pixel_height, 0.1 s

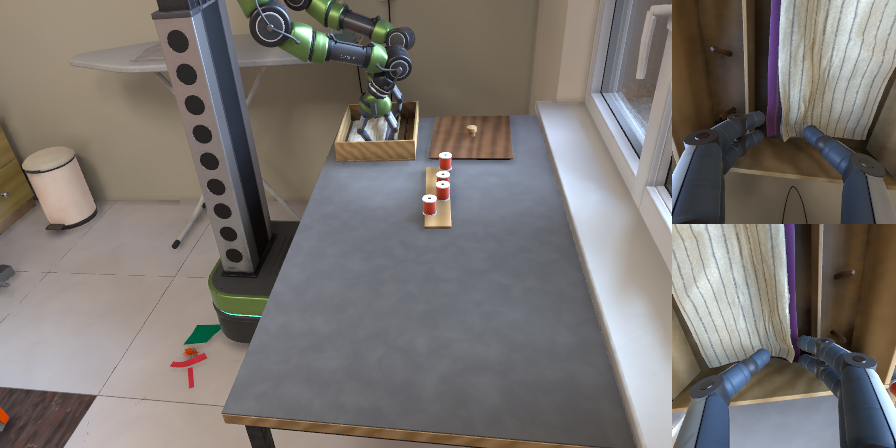R 53 685 1440, 5 100 -2, 99 -5 -15, 30, tips 0 -24 145, 12 23 147, -12 23 147. L 85 686 1652, 5 100 -1, -99 5 16, 43, tips 0 30 146, 12 -29 147, -12 -30 147. Base. Camera 729, -6 55 83, 99 11 0

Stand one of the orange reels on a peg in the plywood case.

R379140048t500500500i500500500m500501500 L384111047500500500499t500501500i500500500m500499500 B500500500
